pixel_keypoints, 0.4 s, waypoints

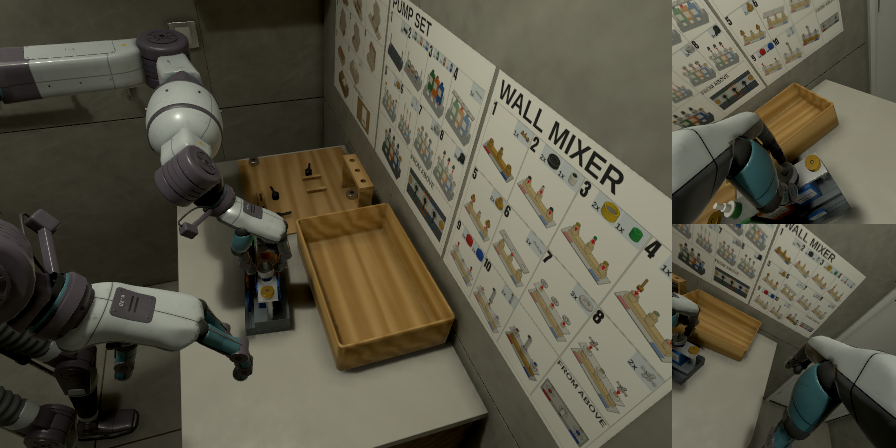R -195 177 534, -2 72 69, 99 -7 10, 119, tips 21 -14 152, 30 130 154, 6 130 154. L -147 86 879, -4 74 67, -98 8 -15, 20, tips 23 -30 153, 23 -84 155, 8 -56 79. Camera 1711, 2 -72 -69

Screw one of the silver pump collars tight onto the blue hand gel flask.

R321625500290716500402700501t500500500i500500500m500500500 L424498497424569489434553507t498497500i500503500m500502514
